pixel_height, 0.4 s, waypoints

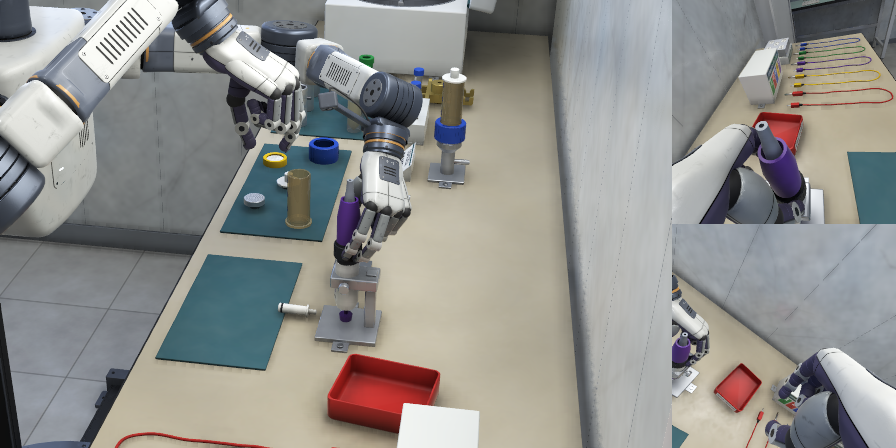R -70 521 1179, 0 100 0, 99 0 -15, 15, tips 15 26 124, 15 68 125, 6 44 74, -10 40 66, -22 39 59. L 36 755 1342, -39 91 -12, -30 0 95, 32, tips 16 -22 124, 24 -68 125, 6 -69 125, -10 -40 59, -21 -40 53. Camera 897, 1 47 88, 100 -2 0

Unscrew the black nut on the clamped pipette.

R267140375t500500500i500500500m500500500r500500500l501500500 L349244142499431500485t501471491i498514496m500514495r499498498l500499499
